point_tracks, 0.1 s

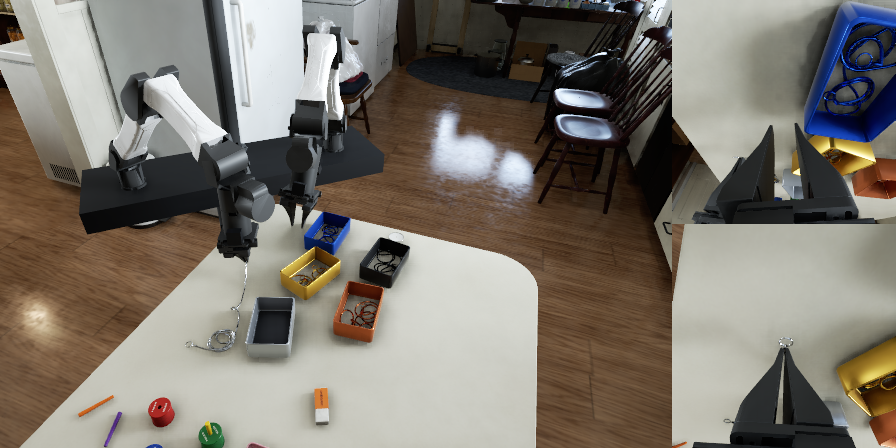R -203 75 973, 2 89 46, 100 -4 4, 2. L -93 -4 1051, -20 95 25, 97 22 -5, 22. Camera 679, 2 -81 -59
0: (238.5, 208.2, 0.918)
1: (240.1, 256.4, 0.973)
2: (250.1, 255.9, 0.974)
10: (306.1, 173.6, 1.021)
11: (305.4, 223.4, 1.050)
12: (288.8, 219.7, 1.052)

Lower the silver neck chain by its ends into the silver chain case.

0: (246.5, 208.1, 0.942)
1: (245.7, 254.8, 0.997)
2: (254.1, 255.4, 0.995)
10: (310.8, 173.8, 1.021)
11: (308.9, 223.7, 1.049)
12: (292.3, 219.6, 1.051)
